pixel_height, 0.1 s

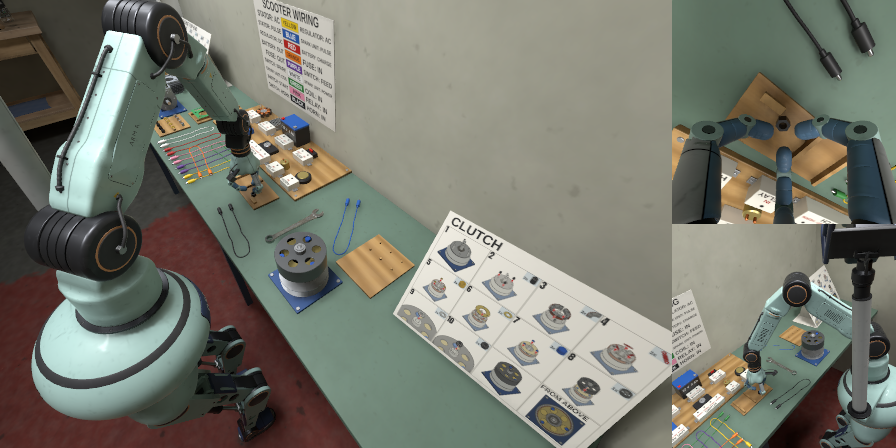R -303 698 825, 0 100 0, -72 0 69, 26, tips 0 -21 132, 18 11 132, -18 11 132. Base. Camera 736, -1 73 68, 100 2 0

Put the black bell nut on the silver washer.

R251189036500499500501t500500500i499499500m500500500 B500500500
